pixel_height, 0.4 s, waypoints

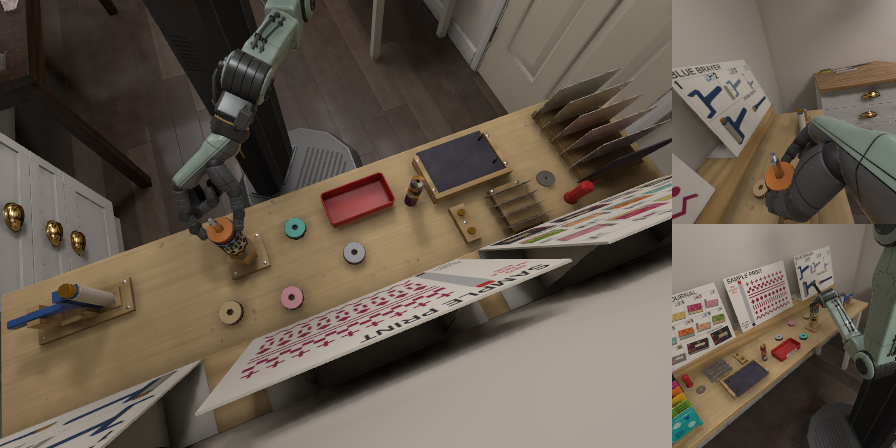R -238 561 214, 18 68 -71, -97 1 -24, 28, tips 20 23 149, 20 86 150, 8 54 76, -14 52 67. Base. Camera 740, -4 93 36, 100 4 0

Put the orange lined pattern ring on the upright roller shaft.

R218226176500500500485t501505499i500495500m500500500r500499500 B500500500
